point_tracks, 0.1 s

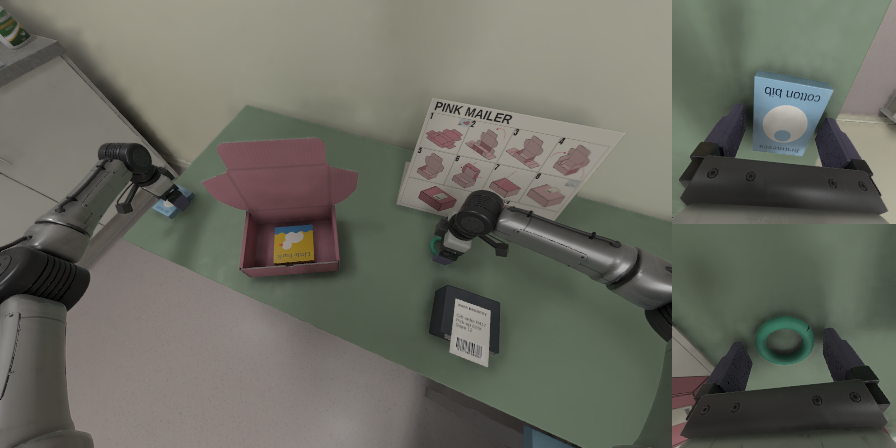R 303 58 630, -1 47 88, -37 82 -44, 88. L -516 -80 704, 0 47 88, -89 -41 22, 87. Base. Head 0 62. Camera 607, 0 -47 -88
0: (465.0, 223.6, 0.524)
1: (445.6, 227.8, 0.654)
2: (439.7, 260.8, 0.606)
10: (141.9, 171.8, 0.598)
11: (158.7, 191.2, 0.715)
12: (183.4, 204.2, 0.692)
base: (0.000, 0.000, 0.000)
head: (0.002, 1.081)

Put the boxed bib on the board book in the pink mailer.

0: (462.8, 225.6, 0.533)
1: (444.1, 229.8, 0.662)
2: (438.3, 261.5, 0.615)
10: (144.6, 174.4, 0.607)
11: (160.8, 193.1, 0.724)
12: (185.3, 206.0, 0.701)
head: (0.005, 1.080)
